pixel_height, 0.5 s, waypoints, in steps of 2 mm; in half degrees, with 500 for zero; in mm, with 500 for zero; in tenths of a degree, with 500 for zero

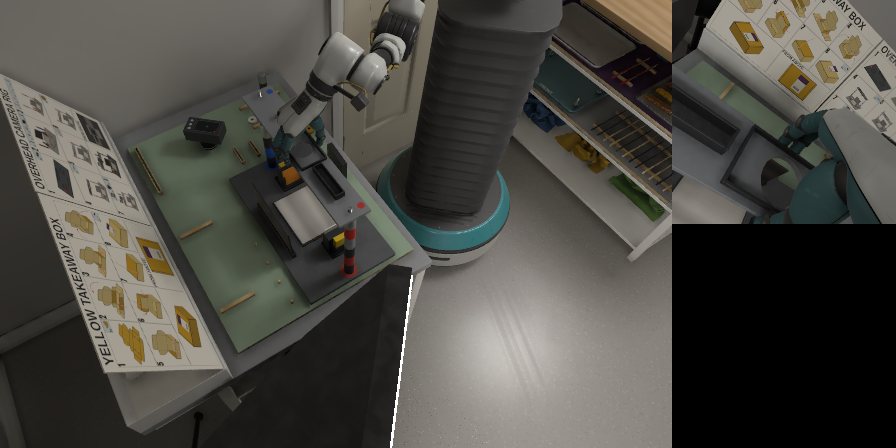R -81 856 720, -1 100 0, -84 -1 -54, 71, tips 15 4 125, 24 89 126, 6 89 125, -10 43 55, -22 42 50. Base. Camera 1948, -1 85 53, 100 1 0

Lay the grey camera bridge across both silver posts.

R301150544500500500499t500499500i500501500m500501500r500500500l500500500 B500500500
